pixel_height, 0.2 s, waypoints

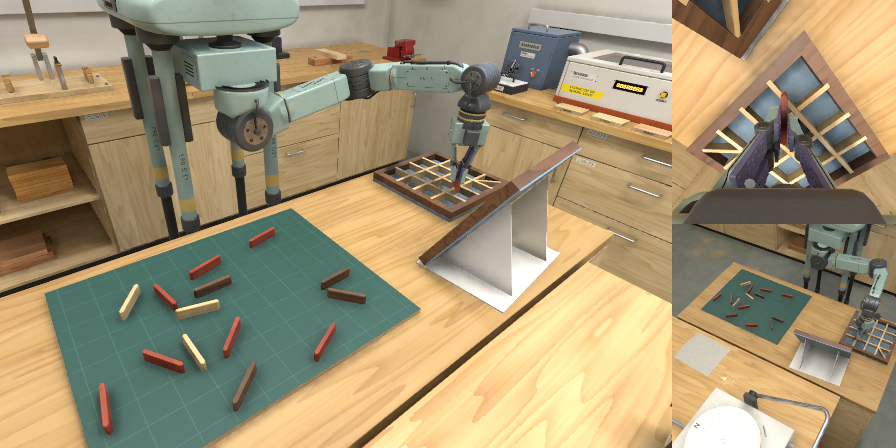R 341 464 966, -1 100 0, -100 -1 4, 7. Base. Camera 548, 2 55 84, 100 -4 0

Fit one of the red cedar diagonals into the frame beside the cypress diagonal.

R471172082501504499493 B500500500
